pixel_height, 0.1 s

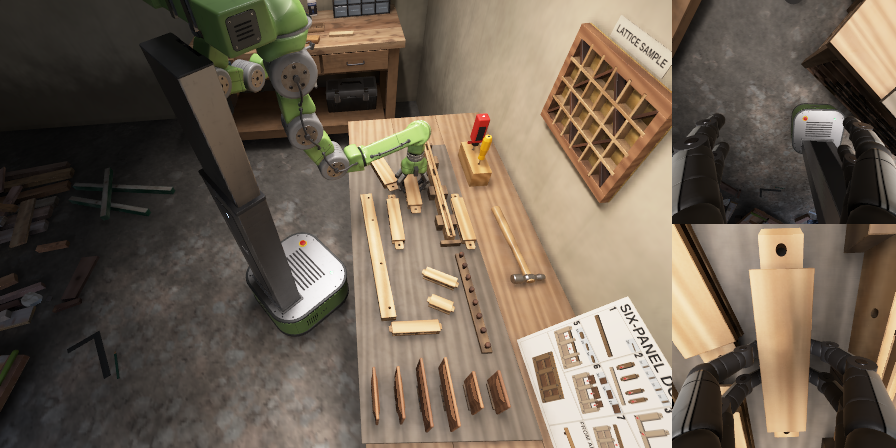R 221 958 926, 1 100 -1, 100 -1 0, 41, tips 18 -28 145, 18 29 146, -18 29 146, -18 -27 145. L -209 758 1413, 0 100 0, 64 0 -77, 126, tips 18 74 147, 18 -74 147, -18 -74 147, -18 74 147. Base. Camera 989, -6 78 62, 100 8 0

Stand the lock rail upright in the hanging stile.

R410185035500500500485t500526491i500462484m500463483r500536485 L301080231500500500500 B500500500
